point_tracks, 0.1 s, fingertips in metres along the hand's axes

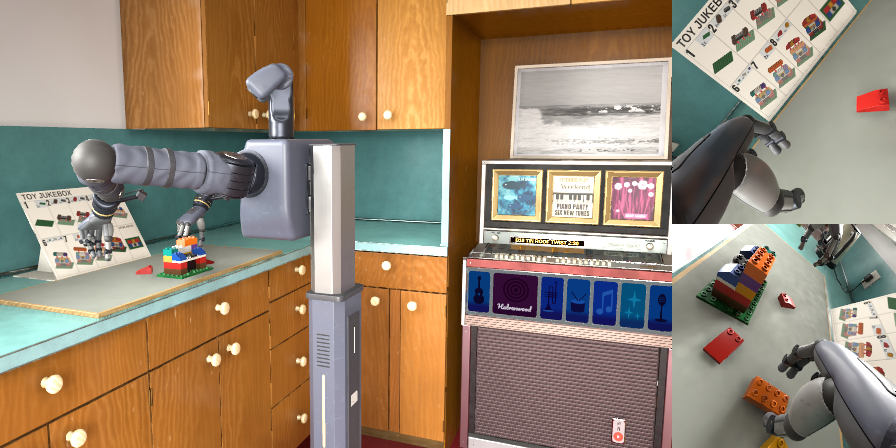R -500 74 2098, 0 99 14, -57 11 -82, 54, tips 15 13 124, 23 82 126, 6 81 125, -10 41 66, -21 39 60. L -670 87 1717, 1 99 13, 72 9 -69, 53, tips 15 -13 125, 23 -81 126, 6 -81 125, -10 -40 66, -21 -39 59. Base. Camera 413, -1 -99 -13
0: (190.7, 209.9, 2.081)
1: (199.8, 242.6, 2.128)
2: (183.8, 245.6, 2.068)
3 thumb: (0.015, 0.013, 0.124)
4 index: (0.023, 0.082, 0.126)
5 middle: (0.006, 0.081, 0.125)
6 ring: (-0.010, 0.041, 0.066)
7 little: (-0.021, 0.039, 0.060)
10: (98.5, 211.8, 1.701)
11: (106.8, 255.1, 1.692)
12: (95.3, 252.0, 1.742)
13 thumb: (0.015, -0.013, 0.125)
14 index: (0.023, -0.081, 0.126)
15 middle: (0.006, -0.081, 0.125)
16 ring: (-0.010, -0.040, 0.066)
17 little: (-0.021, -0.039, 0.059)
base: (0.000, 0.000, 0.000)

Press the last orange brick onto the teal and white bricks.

0: (190.9, 215.7, 2.084)
1: (199.5, 248.3, 2.129)
2: (184.5, 251.2, 2.072)
3 thumb: (0.015, 0.022, 0.123)
4 index: (0.023, 0.078, 0.125)
5 middle: (0.006, 0.077, 0.124)
7 little: (-0.021, 0.039, 0.059)
10: (98.5, 211.9, 1.701)
11: (106.8, 255.1, 1.692)
12: (95.3, 252.0, 1.742)
14 index: (0.023, -0.080, 0.126)
16 ring: (-0.010, -0.040, 0.067)
